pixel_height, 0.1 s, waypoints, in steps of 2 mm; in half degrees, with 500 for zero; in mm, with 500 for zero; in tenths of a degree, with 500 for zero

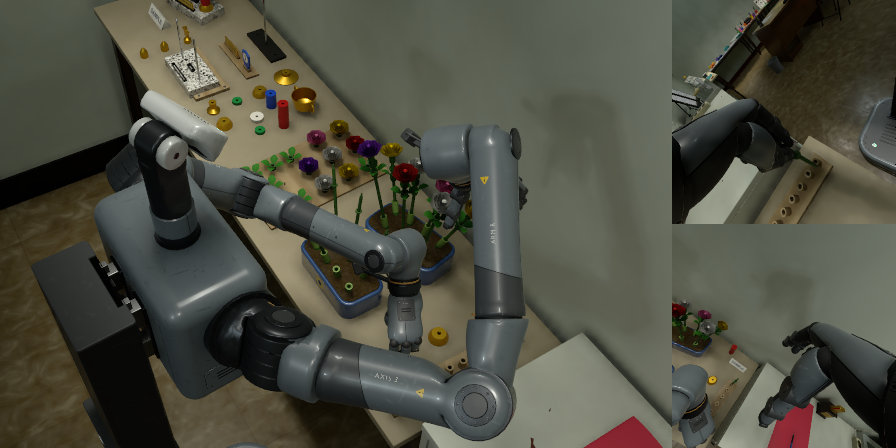R 243 967 876, 0 100 0, 83 0 56, 96, tips 17 -13 122, 29 106 124, 6 107 125, -18 107 121. L 135 1373 853, 1 100 1, -9 -1 100, 0, tips 17 -39 123, 24 -54 124, 6 -52 124, -13 -42 57. Base. Camera 2333, 1 76 65, 100 -1 0

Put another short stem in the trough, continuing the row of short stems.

R476206683500500500500 L388327499498502501501t501494498i500503499m500502499r500500500 B500500500
